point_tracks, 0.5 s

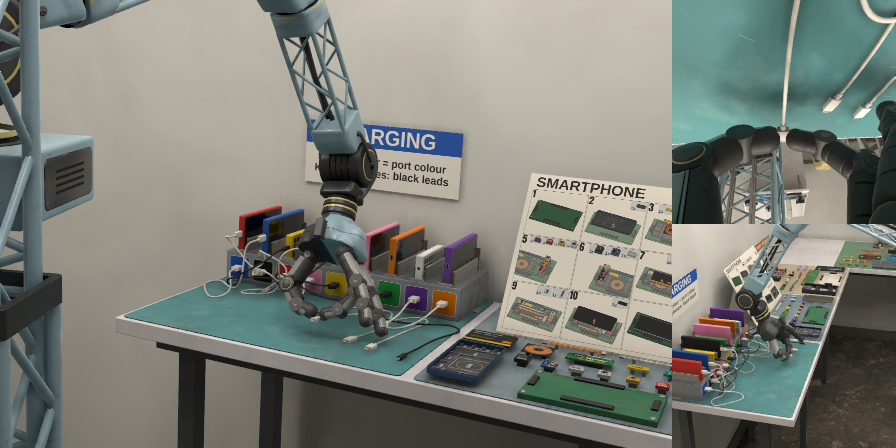R -30 154 1555, -19 93 -32, 91 4 -42, 5, tips 0 -16 158, 30 103 173, 0 12 160, -30 98 175. Camera 495, 5 -98 -20
0: (330.8, 248.1, 1.594)
1: (310.3, 315.4, 1.560)
2: (323.9, 316.6, 1.550)
3: (0.000, -0.016, 0.158)
4: (0.030, 0.103, 0.173)
5: (0.000, 0.012, 0.160)
6: (-0.030, 0.098, 0.175)

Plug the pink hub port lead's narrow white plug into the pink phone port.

0: (331.7, 239.8, 1.594)
1: (312.4, 307.1, 1.560)
2: (323.3, 308.1, 1.552)
3: (0.000, -0.010, 0.155)
4: (0.030, 0.097, 0.175)
5: (0.000, 0.002, 0.155)
